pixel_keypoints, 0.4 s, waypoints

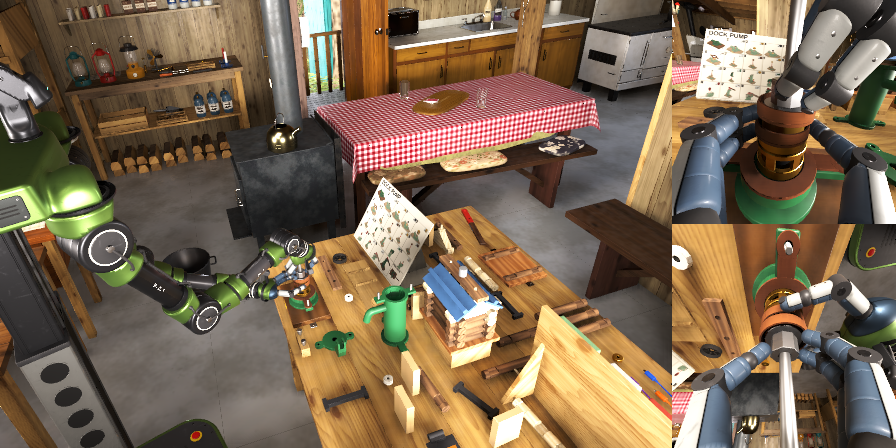R -125 171 1679, -12 61 79, -88 30 -36, 31, tips 0 -24 145, 12 27 146, -12 23 146. L -133 209 1706, 95 -22 23, 32 48 -82, 50, tips 0 34 145, 12 -33 146, -12 -34 146. Base. Camera 1190, -7 -84 -54

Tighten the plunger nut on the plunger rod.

R461544498470569496459571505t500501500i500497500m500501500 L431597500464591503461577496t500481496i500515497m500517497 B500499501
